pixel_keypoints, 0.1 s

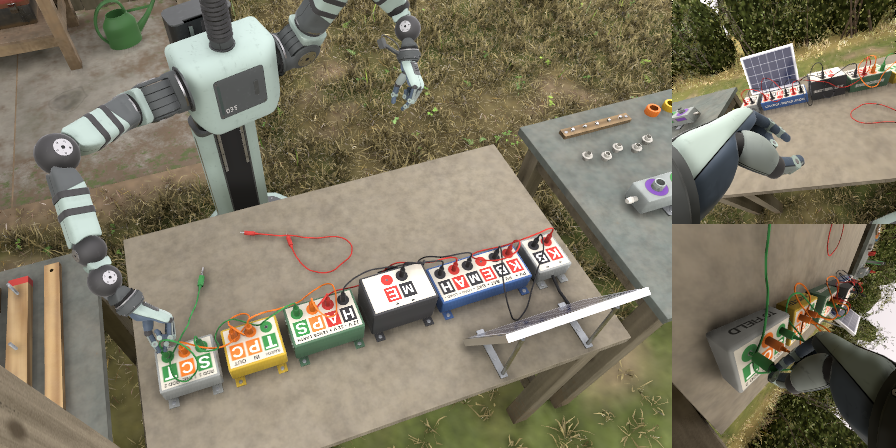R -400 284 1189, 10 99 9, 92 -13 36, 0, tips 13 32 105, 13 46 106, 5 37 62, -9 34 55. L 177 -338 1455, -42 77 48, -64 -62 45, 14, tips 13 -21 104, 13 -58 105, 5 -37 62, -8 -34 56. Base. Camera 1238, 0 -58 -81

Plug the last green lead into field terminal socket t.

R319607502322684502331681502t501517495i503484494m500500497r500500498 L583261500556314501567325499t500500500i500500500m500500500r500500500 B500500500
